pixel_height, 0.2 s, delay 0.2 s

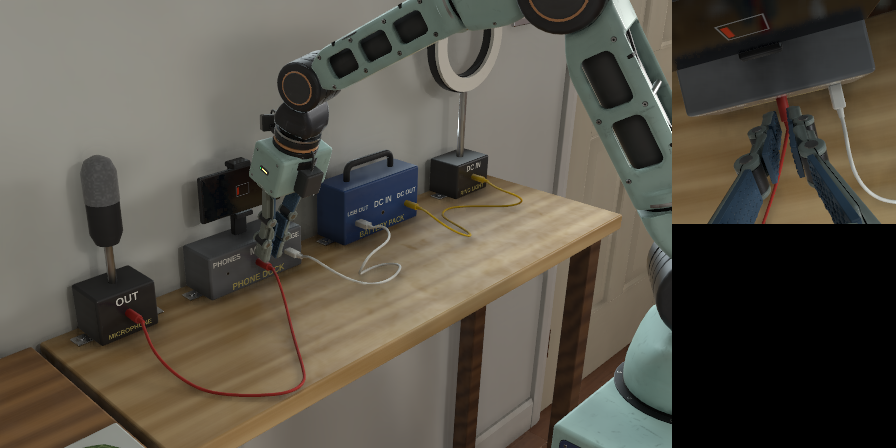R -101 501 1078, -24 94 24, 71 1 71, 10. Base. Camera 575, 0 40 92, 100 1 0

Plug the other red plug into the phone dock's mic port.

R298210148500500500517 B500500500
